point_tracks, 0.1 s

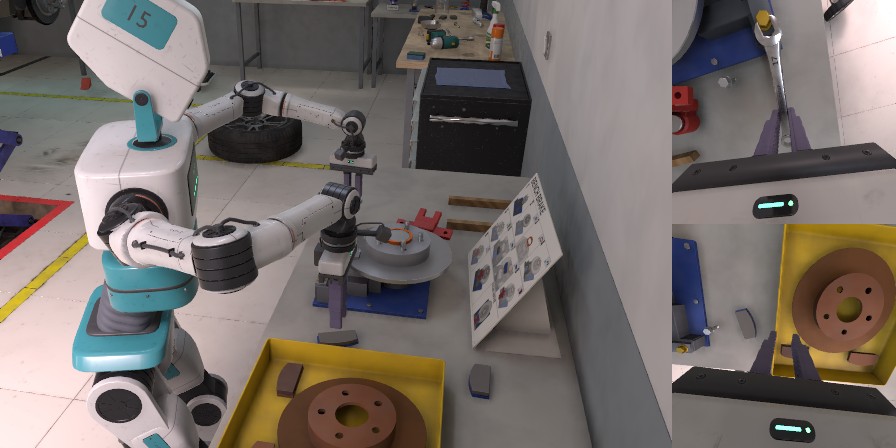R 4 187 1264, -1 88 47, -23 46 -86, 28. L 50 -53 1871, 0 88 47, -95 -15 29, 16. Base. Camera 909, 0 -88 -47
0: (337.6, 264.9, 1.208)
1: (339.7, 308.7, 1.285)
2: (334.4, 322.8, 1.243)
10: (352.2, 168.0, 1.815)
11: (346.1, 204.3, 1.877)
12: (357.7, 206.0, 1.866)
base: (0.000, 0.000, 0.000)

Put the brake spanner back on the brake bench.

0: (337.2, 265.1, 1.207)
1: (339.5, 309.0, 1.284)
2: (334.1, 323.0, 1.243)
10: (352.5, 168.1, 1.815)
11: (348.8, 204.9, 1.873)
12: (355.3, 205.9, 1.867)
